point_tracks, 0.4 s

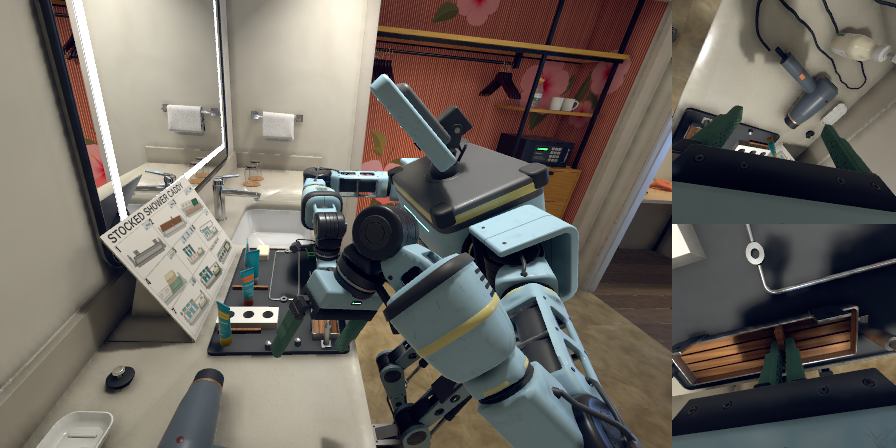R -36 192 868, -9 91 41, -9 -42 90, 7. L -34 181 467, -48 82 31, -75 -20 -63, 110. Base. Camera 567, 8 -91 -41
0: (325.5, 254.6, 0.819)
1: (322.5, 294.6, 0.856)
2: (322.0, 288.6, 0.881)
10: (351.7, 282.5, 0.430)
11: (274.6, 345.3, 0.425)
12: (343.7, 341.3, 0.508)
base: (0.000, 0.000, 0.000)

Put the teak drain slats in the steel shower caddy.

0: (325.5, 254.7, 0.819)
1: (322.7, 296.9, 0.848)
2: (321.8, 286.7, 0.889)
10: (351.9, 282.5, 0.430)
11: (274.8, 345.3, 0.426)
12: (343.8, 341.3, 0.508)
